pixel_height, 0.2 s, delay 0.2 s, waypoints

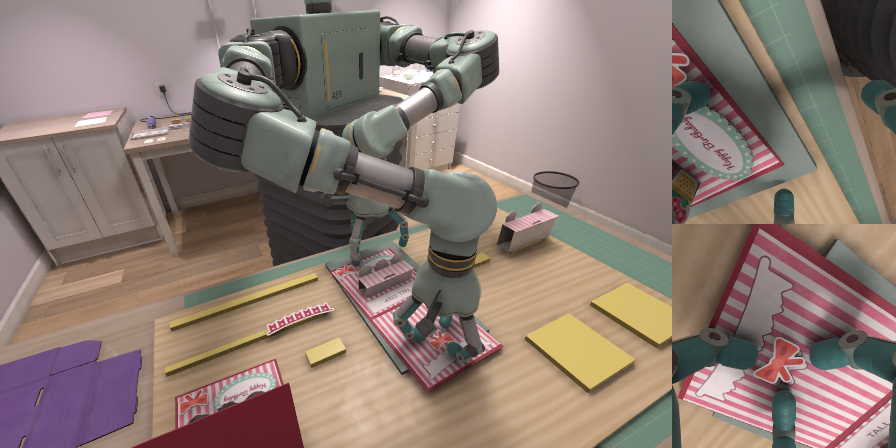R 136 439 348, 0 100 0, -48 0 88, 40, tips 0 -28 133, 24 14 133, -24 14 133. L 52 426 599, 2 100 3, -46 -2 89, 118, tips 0 68 147, 57 -33 147, -59 -34 147. Base. Camera 459, -3 53 85, 100 6 0

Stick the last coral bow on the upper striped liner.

R438339015499500500499t500500500i500500500m500500500 L371243028503499498498i499501500m500500500 B500500500
